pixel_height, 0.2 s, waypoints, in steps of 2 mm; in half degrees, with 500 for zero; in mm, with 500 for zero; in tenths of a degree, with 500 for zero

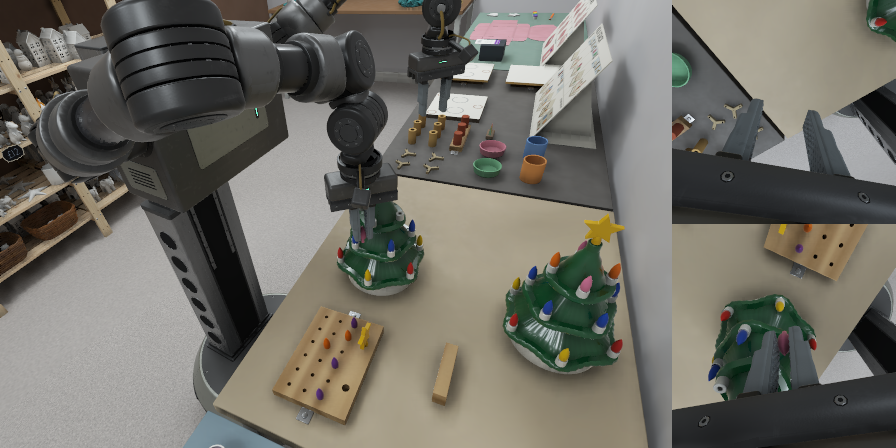R 13 445 519, 0 100 0, -98 0 -20, 11. L 191 361 836, 0 100 0, -95 0 -30, 40. Base. Camera 1460, -5 63 77, 100 8 0

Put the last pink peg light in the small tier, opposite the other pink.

R367212517500548500497 L432107549 B500500500
